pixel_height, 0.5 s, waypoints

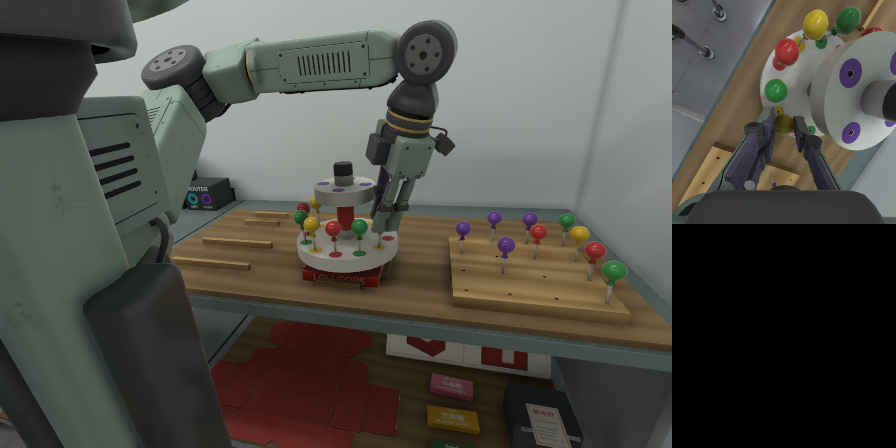R 64 198 515, -20 95 24, -28 -29 91, 24. Base. Camera 335, -2 38 93, 100 6 0

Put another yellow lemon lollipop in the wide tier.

R381215137501500501511 B500500500
